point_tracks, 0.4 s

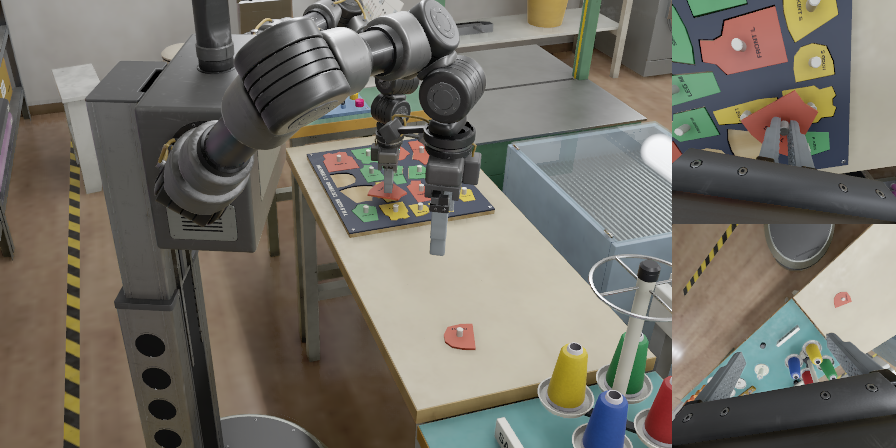R 154 0 1114, 1 84 54, 23 -53 82, 110. L 133 -95 1951, 1 85 53, -15 53 -84, 12. Base. Camera 1033, -1 -84 -54
0: (447.1, 148.7, 1.049)
1: (436.2, 247.7, 1.060)
2: (446.3, 200.4, 1.167)
10: (388.7, 142.7, 1.887)
11: (387.0, 188.4, 1.938)
12: (388.1, 182.3, 1.965)
base: (0.000, 0.000, 0.000)

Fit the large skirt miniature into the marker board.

0: (447.0, 148.7, 1.049)
1: (436.1, 247.7, 1.060)
2: (446.2, 200.4, 1.167)
10: (373.8, 138.2, 1.908)
11: (371.4, 182.3, 1.965)
12: (374.7, 178.8, 1.980)
